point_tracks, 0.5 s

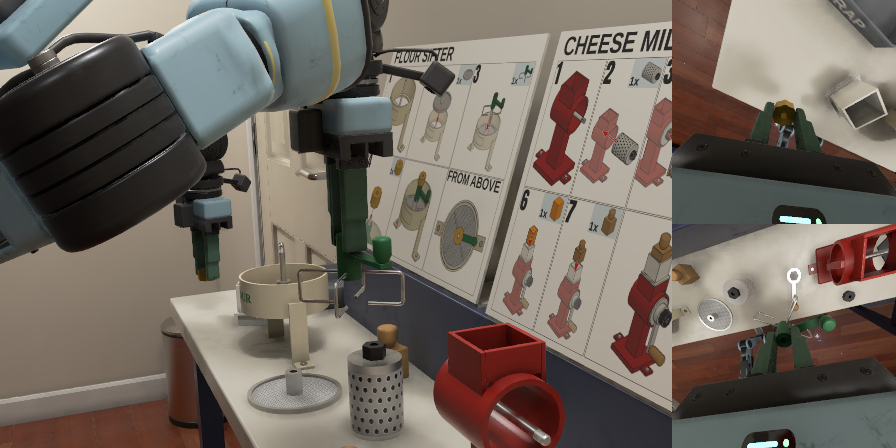R 11 9 746, 4 98 19, 32 17 -93, 20. L -210 74 1371, 4 98 19, 57 14 -81, 29. Base. Camera 388, -5 -98 -19
0: (341.7, 97.1, 0.722)
1: (340.2, 229.4, 0.765)
2: (355.2, 237.7, 0.727)
10: (201.4, 196.0, 1.349)
11: (213.0, 271.3, 1.351)
12: (199.7, 265.9, 1.391)
base: (0.000, 0.000, 0.000)

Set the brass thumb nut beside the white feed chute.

0: (341.4, 96.5, 0.722)
1: (343.6, 230.9, 0.755)
2: (351.1, 235.0, 0.736)
10: (203.0, 217.9, 1.355)
11: (209.2, 291.2, 1.369)
12: (206.8, 288.2, 1.388)
